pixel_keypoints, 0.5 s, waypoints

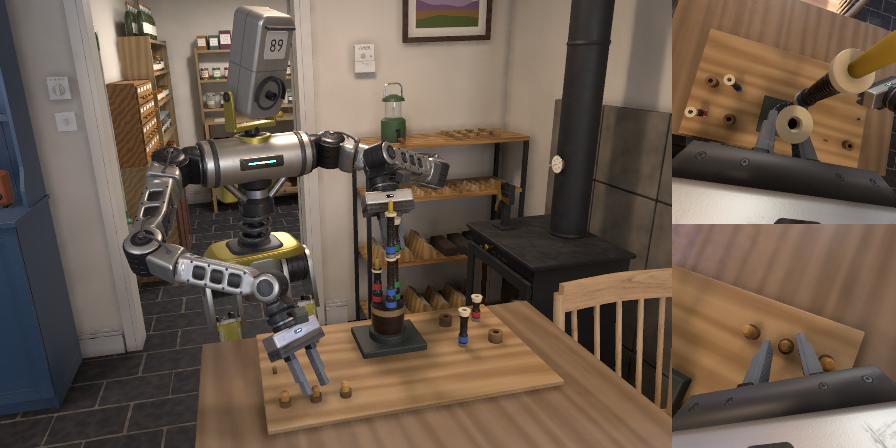R -42 311 1011, 43 90 -11, -70 25 -67, 34. L 130 46 1159, 14 97 -19, -97 10 -21, 20. Base. Camera 658, -4 -95 -31

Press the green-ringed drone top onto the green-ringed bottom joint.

R453656499483737488475745510 L548456501547534501567531503 B500500500
